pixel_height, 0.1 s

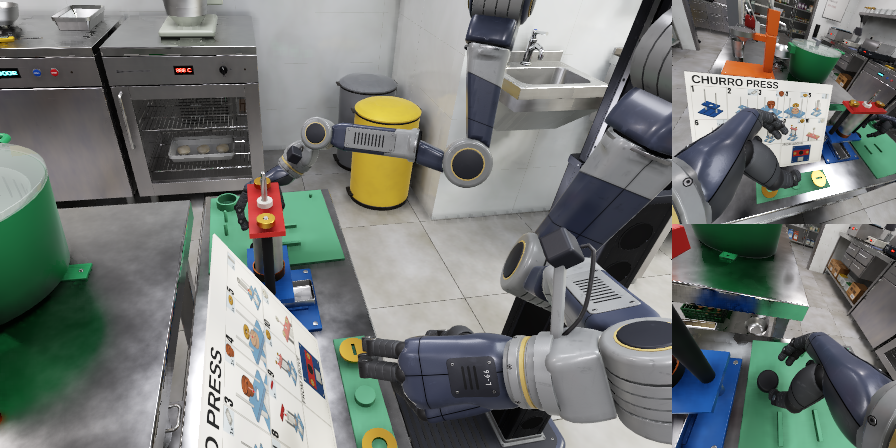R -145 564 765, -5 93 -37, -99 1 16, 47, tips 15 16 124, 24 78 126, 6 78 125, -10 40 66, -22 39 60. L 91 392 315, -20 67 72, 96 0 27, 59, tips 15 -9 124, 23 -84 125, 6 -84 125, -10 -41 66, -21 -39 60. Base. Camera 643, 2 59 81, 100 -4 0

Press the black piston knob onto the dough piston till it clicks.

R259226075500500500510t500495500i500504500m500504500r500500499l500500500 L402343251500500500499t500501500i500500500m500499500r500500500l500500500 B500500500
